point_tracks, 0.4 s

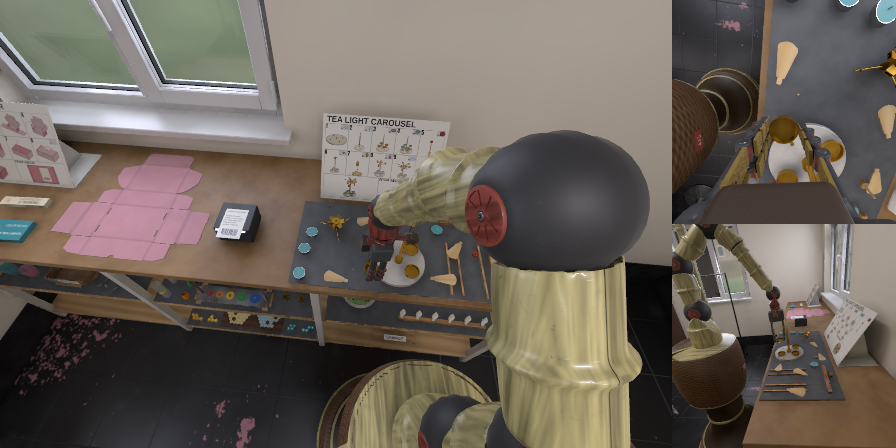R 108 128 867, -1 56 83, -6 -83 56, 44. Base. Camera 865, 0 -57 -82
0: (377.2, 246.4, 0.768)
1: (373.2, 276.7, 0.849)
2: (370.4, 256.9, 0.885)
base: (0.000, 0.000, 0.000)

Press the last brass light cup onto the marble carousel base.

0: (392.6, 244.3, 0.795)
1: (387.5, 272.7, 0.879)
2: (384.6, 256.3, 0.910)
